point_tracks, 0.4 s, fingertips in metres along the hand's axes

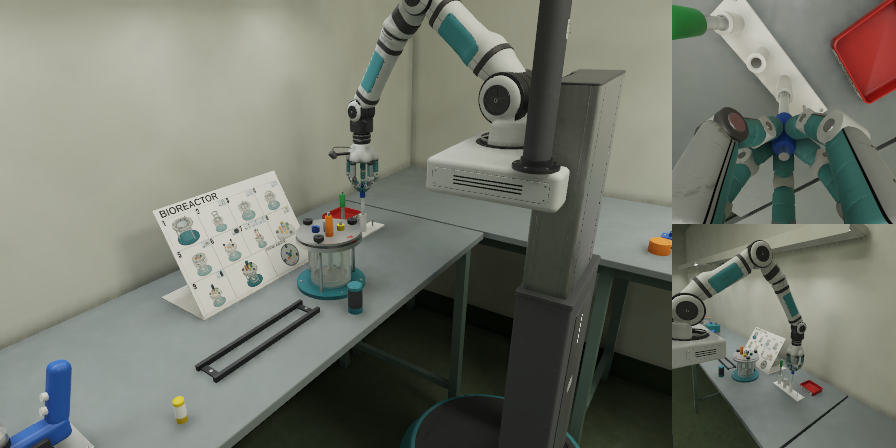R 90 -127 1617, 4 92 38, 66 -31 69, 14, tips 0 -16 146, 15 -5 146, 9 12 147, -9 11 146, -14 -5 147. Base. Camera 673, -4 -92 -38
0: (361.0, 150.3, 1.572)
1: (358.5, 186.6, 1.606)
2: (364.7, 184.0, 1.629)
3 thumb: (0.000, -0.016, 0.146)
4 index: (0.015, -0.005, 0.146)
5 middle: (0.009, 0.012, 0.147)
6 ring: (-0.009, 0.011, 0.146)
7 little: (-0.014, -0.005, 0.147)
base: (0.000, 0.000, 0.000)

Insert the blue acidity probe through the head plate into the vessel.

0: (360.8, 141.7, 1.560)
1: (359.6, 178.0, 1.599)
2: (363.4, 176.5, 1.613)
3 thumb: (0.000, -0.003, 0.139)
4 index: (-0.002, 0.001, 0.135)
5 middle: (-0.003, -0.004, 0.135)
6 ring: (0.003, -0.003, 0.135)
7 little: (0.005, 0.002, 0.135)
